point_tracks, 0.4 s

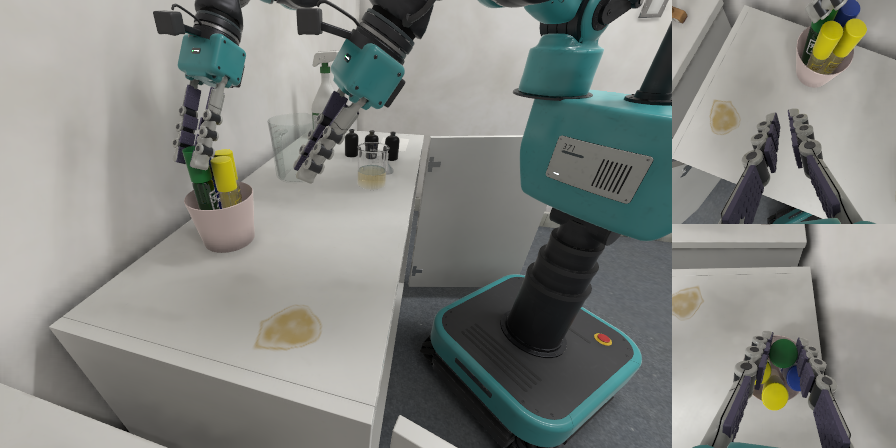R -214 -106 458, -26 96 11, -84 -28 46, 29. L -38 -81 419, -53 72 45, -26 -64 72, 13. Camera 1123, -2 -85 -53
0: (208.5, 70.5, 0.446)
1: (201.9, 154.8, 0.447)
2: (181.3, 149.2, 0.470)
10: (356.5, 82.0, 0.365)
11: (304.9, 157.5, 0.431)
12: (309.5, 169.6, 0.407)

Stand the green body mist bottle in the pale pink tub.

0: (212.3, 85.2, 0.457)
1: (199.7, 165.6, 0.465)
2: (191.5, 163.2, 0.474)
10: (356.9, 81.8, 0.365)
11: (305.1, 157.3, 0.431)
12: (309.8, 169.4, 0.407)
